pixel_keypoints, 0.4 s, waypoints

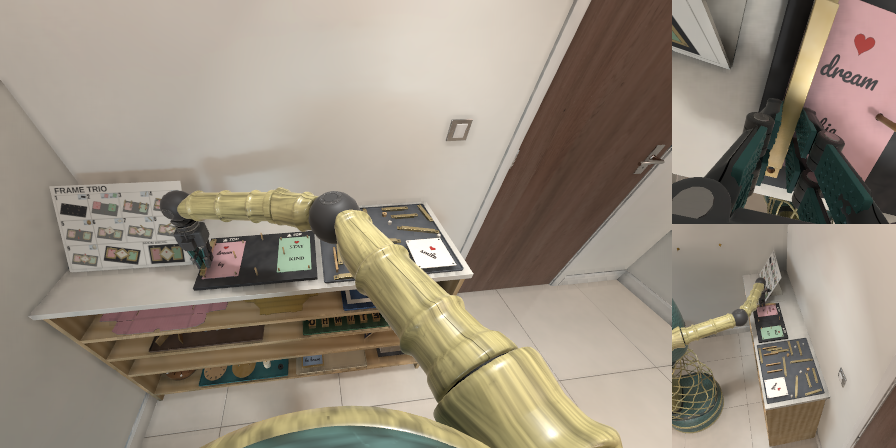R -452 123 881, 0 76 65, 99 -8 9, 15. Base. Head -9 40. Camera 721, 0 -76 -65

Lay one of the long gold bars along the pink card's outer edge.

R358519509366556509373555508 B500500501 E500500
